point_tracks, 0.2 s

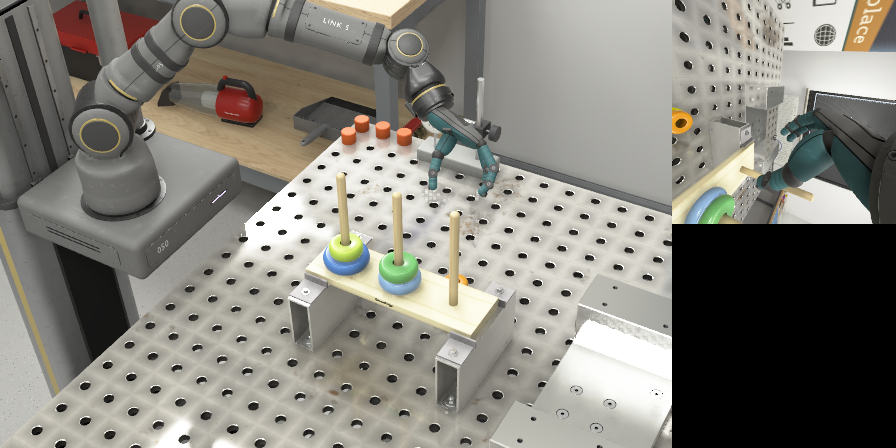R 182 -57 1453, -15 99 -7, 96 13 -25, 62, tips 13 2 105, 18 77 106, 3 76 105. Base. Camera 1114, -6 -77 -63
0: (468.7, 106.1, 1.462)
1: (430.2, 181.7, 1.463)
2: (485.0, 188.2, 1.443)
3: (0.013, 0.002, 0.105)
4: (0.018, 0.077, 0.106)
5: (0.003, 0.076, 0.105)
base: (0.000, 0.000, 0.000)

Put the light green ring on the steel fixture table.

0: (459.1, 71.5, 1.421)
1: (419.3, 149.2, 1.423)
2: (475.5, 155.6, 1.402)
